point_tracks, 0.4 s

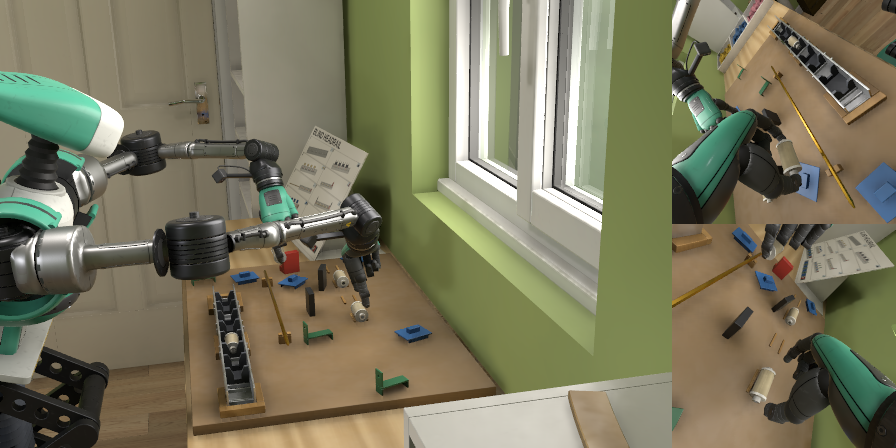R 50 138 1634, 20 93 32, -18 -28 94, 44, tips 15 6 125, 15 87 125, 6 44 74, -10 40 66, -21 39 60. L -125 60 1768, 16 90 40, -20 -37 91, 34, tips 15 -13 124, 15 -78 125, 6 -45 62, -10 -43 56, -22 -42 50. Base. Camera 686, -4 -95 -30
0: (348.4, 236.7, 1.596)
1: (363.4, 297.8, 1.604)
2: (356.6, 286.2, 1.664)
3: (0.015, 0.006, 0.125)
4: (0.015, 0.087, 0.125)
5: (0.006, 0.044, 0.074)
6: (-0.010, 0.040, 0.066)
7: (-0.021, 0.039, 0.060)
10: (266.6, 199.9, 1.720)
11: (275.8, 245.7, 1.792)
12: (279.2, 255.5, 1.744)
13: (0.015, -0.013, 0.124)
14: (0.015, -0.078, 0.125)
15: (0.006, -0.045, 0.062)
16: (-0.010, -0.043, 0.056)
17: (-0.022, -0.042, 0.050)
base: (0.000, 0.000, 0.000)

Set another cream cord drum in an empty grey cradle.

0: (348.5, 236.4, 1.595)
1: (363.6, 297.5, 1.603)
2: (356.8, 285.9, 1.664)
3: (0.015, 0.007, 0.124)
5: (0.006, 0.044, 0.075)
6: (-0.010, 0.040, 0.067)
7: (-0.021, 0.039, 0.059)
10: (226.6, 212.4, 1.638)
11: (237.7, 259.7, 1.708)
12: (239.3, 268.2, 1.674)
13: (0.015, -0.025, 0.123)
14: (0.016, -0.066, 0.124)
